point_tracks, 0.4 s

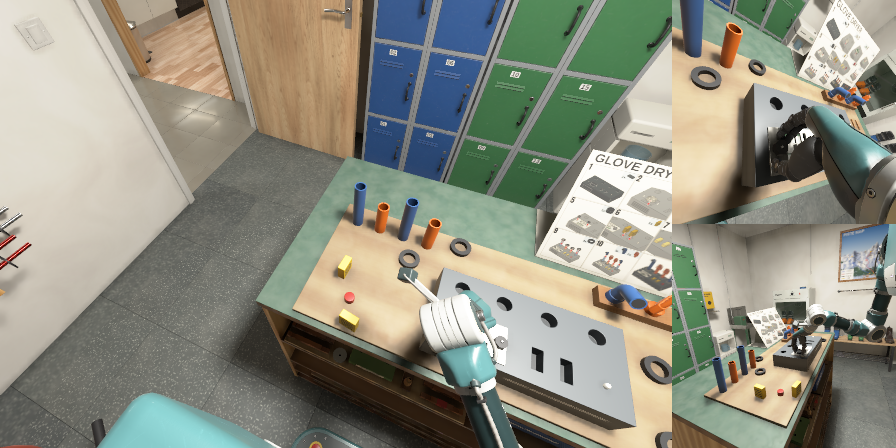R 242 205 637, 1 62 79, 81 -47 36, 31, tips 13 23 124, 24 70 126, 7 69 125, -10 41 58, -22 41 53. Base. Camera 732, 0 -62 -79
0: (470.2, 296.5, 0.543)
1: (442.3, 328.3, 0.628)
2: (458.5, 314.1, 0.646)
3: (0.013, 0.023, 0.124)
4: (0.024, 0.070, 0.126)
5: (0.007, 0.069, 0.125)
6: (-0.010, 0.041, 0.058)
7: (-0.022, 0.041, 0.053)
base: (0.000, 0.000, 0.000)

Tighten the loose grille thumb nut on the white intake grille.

0: (471.2, 295.7, 0.541)
1: (444.7, 330.5, 0.622)
2: (457.6, 311.1, 0.647)
3: (0.014, 0.022, 0.124)
4: (0.024, 0.072, 0.125)
5: (0.007, 0.072, 0.125)
6: (-0.010, 0.040, 0.063)
7: (-0.021, 0.039, 0.058)
